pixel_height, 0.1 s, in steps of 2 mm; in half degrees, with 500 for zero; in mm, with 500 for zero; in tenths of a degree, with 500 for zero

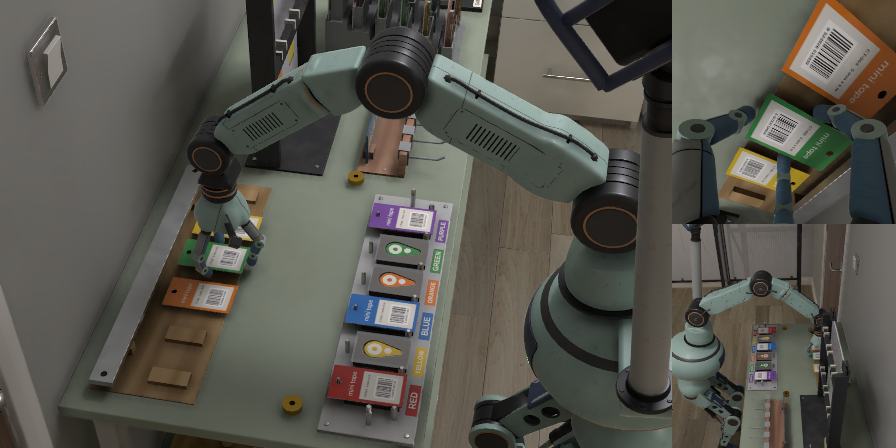R -198 1294 1299, 0 100 1, -98 0 18, 75, tips 0 -45 147, 40 23 147, -40 23 147. Base. Camera 2121, 0 68 73, 100 0 0

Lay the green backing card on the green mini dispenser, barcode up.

R232244426500500500499t500500500i499500500m501500500 B500500500
